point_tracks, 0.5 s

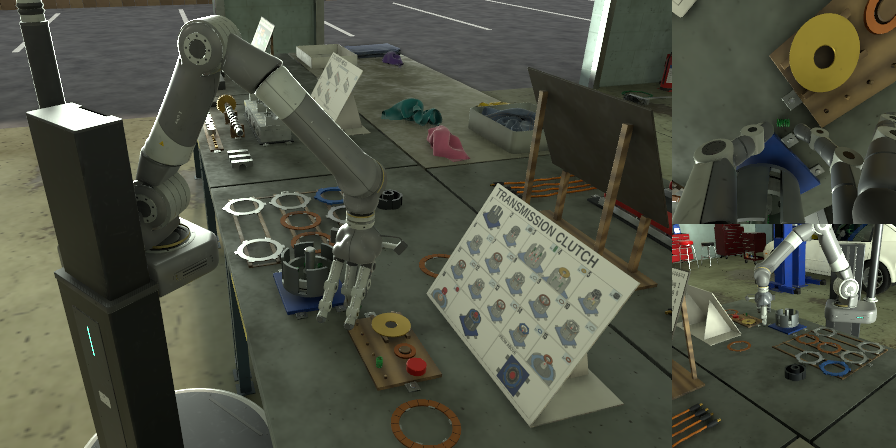R 48 158 1268, -2 91 42, -40 38 -83, 27, tips 0 -26 176, 30 122 159, 0 24 178, -30 123 159. Base. Camera 1601, 0 -89 -45
0: (358.3, 246.3, 1.217)
1: (360.4, 289.6, 1.287)
2: (352.5, 299.9, 1.248)
3: (0.000, -0.026, 0.176)
4: (0.030, 0.122, 0.159)
5: (0.000, 0.024, 0.178)
6: (-0.030, 0.123, 0.159)
base: (0.000, 0.000, 0.000)

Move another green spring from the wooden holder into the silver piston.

0: (358.5, 251.8, 1.224)
1: (360.7, 294.8, 1.293)
2: (352.8, 305.1, 1.254)
4: (0.030, 0.124, 0.157)
6: (-0.030, 0.125, 0.157)
